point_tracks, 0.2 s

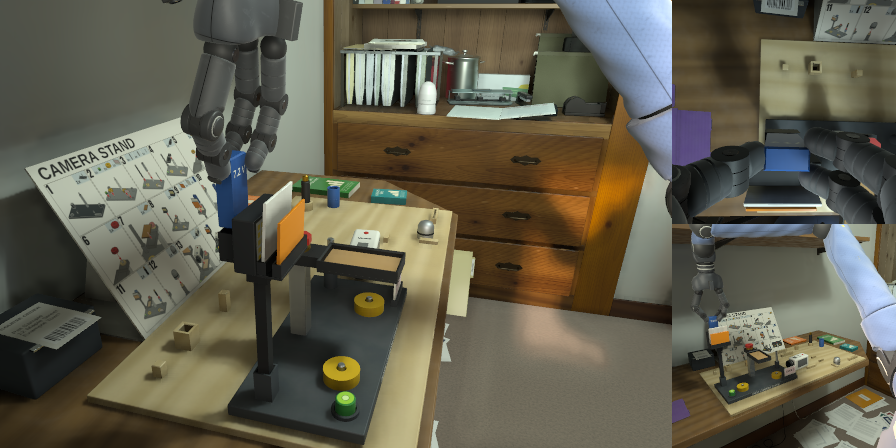R -105 -70 492, -19 86 47, 30 -41 86, 25, tips 0 -24 176, 15 25 178, -15 23 178. Base. Camera 461, 0 -92 -39
0: (242.5, 28.4, 0.435)
1: (218.7, 160.2, 0.472)
2: (240.4, 147.4, 0.511)
3: (0.000, -0.024, 0.176)
4: (0.015, 0.025, 0.178)
5: (-0.015, 0.023, 0.178)
base: (0.000, 0.000, 0.000)

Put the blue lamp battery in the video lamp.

0: (243.9, 31.7, 0.434)
1: (224.8, 161.1, 0.479)
2: (239.3, 152.2, 0.504)
3: (0.000, -0.001, 0.166)
4: (0.015, 0.006, 0.171)
5: (-0.015, 0.005, 0.171)
